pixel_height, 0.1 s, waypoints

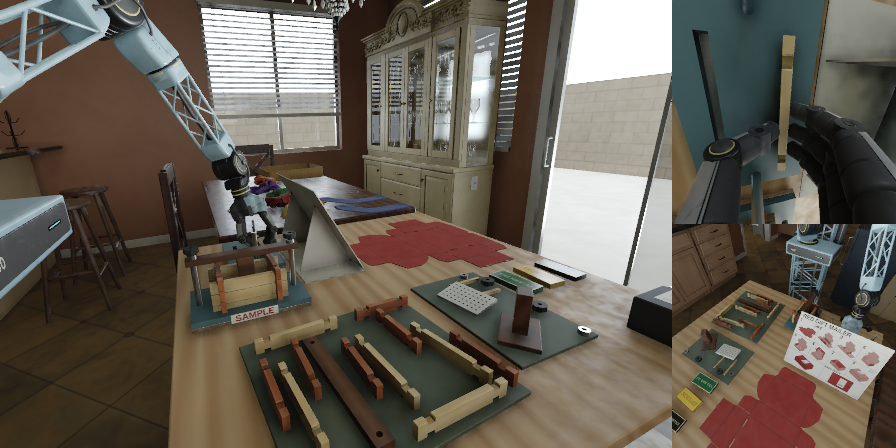R -263 382 1071, 24 97 10, 89 -26 38, 8, tips 0 -17 176, 30 14 178, 0 14 178, -30 14 178. Base. Camera 439, -1 29 96, 100 4 0

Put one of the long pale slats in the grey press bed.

R264244052490500524492t500507498i500495498m500497499r500496498 B500500500
